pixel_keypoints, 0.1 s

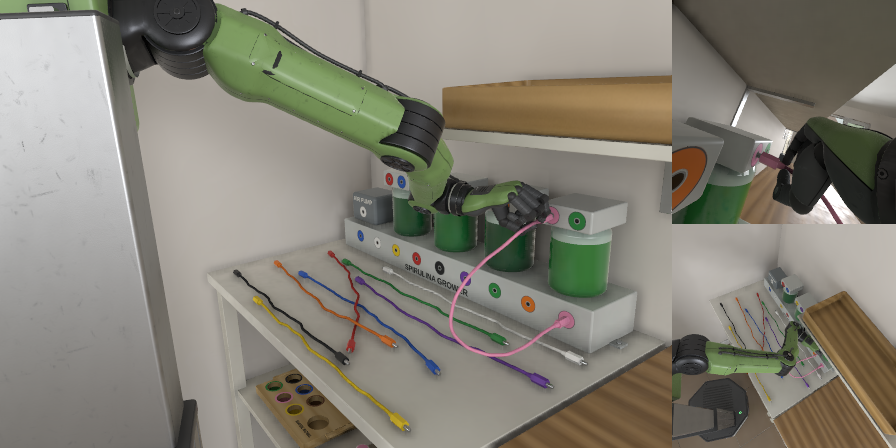R 370 5 910, 73 67 -15, 35 -54 -77, 1, tips 17 35 106, 18 57 108, 6 43 74, -10 41 66. Base. Camera 508, -6 -96 -28

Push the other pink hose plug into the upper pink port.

R653436500700505498707499503t500503500i501494499m500500500r500500499 B500500500
